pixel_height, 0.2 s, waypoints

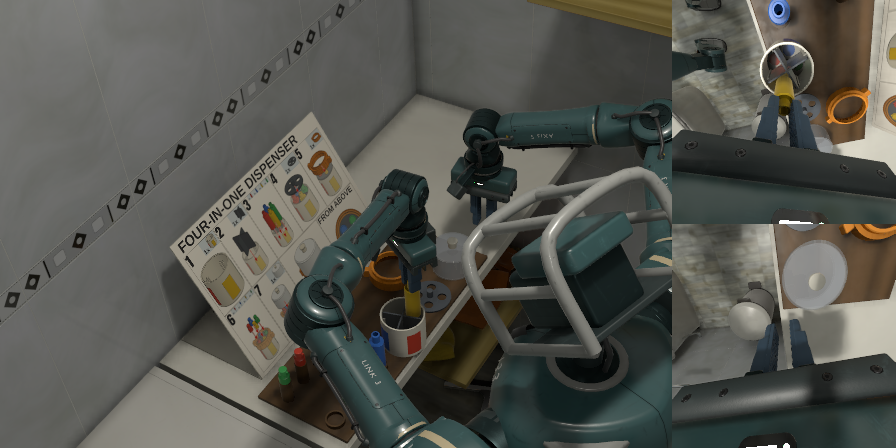R 153 1334 1416, 0 100 0, -89 0 45, 16. L 9 1296 1232, 1 100 1, -45 -1 89, 14. Base. Camera 1450, -6 68 73, 100 9 0

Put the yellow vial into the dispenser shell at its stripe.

R483218115 L411294118501500501497 B500500500
